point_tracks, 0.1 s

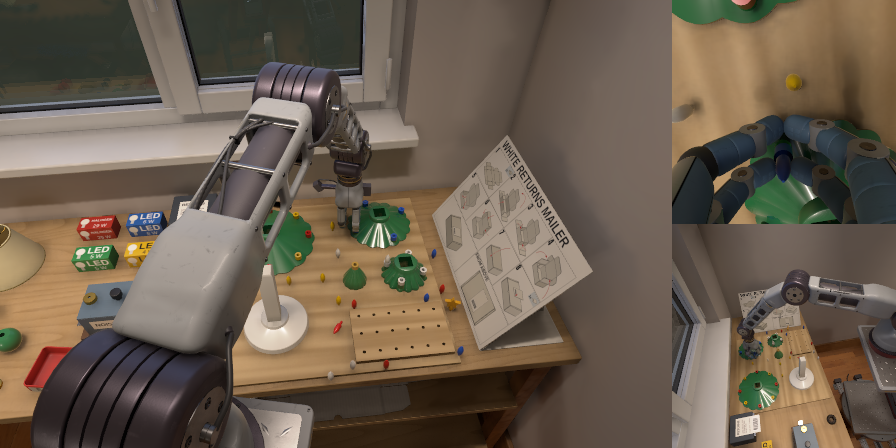R 36 -4 1179, 2 69 72, 9 -72 69, 0, tips 18 -7 146, 18 8 146, -18 11 147, -18 -13 147. Base. Camera 908, -2 -69 -73
0: (348.6, 187.5, 1.092)
1: (348.4, 224.1, 1.172)
2: (348.9, 218.6, 1.186)
3: (0.018, -0.007, 0.146)
4: (0.018, 0.008, 0.146)
5: (-0.018, 0.011, 0.147)
6: (-0.018, -0.013, 0.147)
base: (0.000, 0.000, 0.000)

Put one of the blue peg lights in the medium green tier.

0: (348.6, 188.5, 1.094)
1: (348.1, 227.1, 1.169)
2: (349.1, 217.3, 1.194)
3: (0.018, -0.016, 0.147)
4: (0.018, 0.016, 0.147)
5: (-0.018, 0.016, 0.147)
6: (-0.018, -0.015, 0.147)
